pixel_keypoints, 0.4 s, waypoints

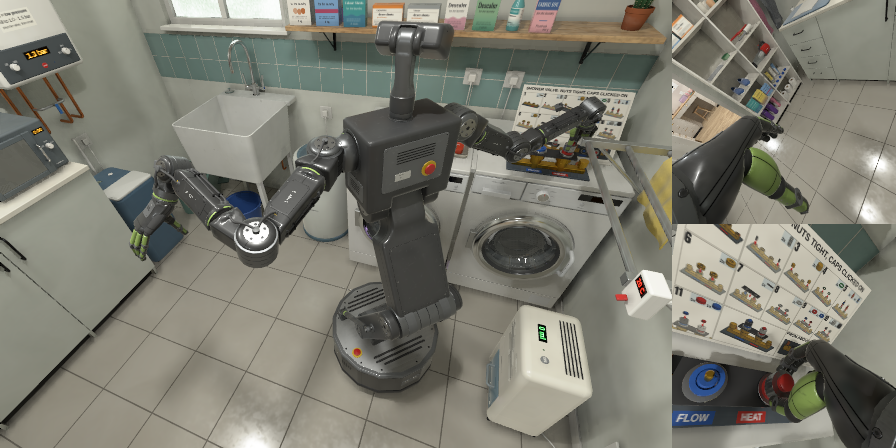R 970 -325 1330, 4 73 68, 68 -52 52, 33, tips 16 21 124, 24 68 125, 6 69 125, -10 43 56, -22 41 51. L -476 47 886, 6 72 69, 80 -45 40, 96, tips 15 12 123, 21 -106 124, 4 -106 125, -13 -107 122, -28 -104 102. Base. Camera 1700, -5 -73 -68

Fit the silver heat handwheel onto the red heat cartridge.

R747336495731383492735374498t500495500i500504500m500504500r500500500l500500500 L307475500348510500306539500 B500500500
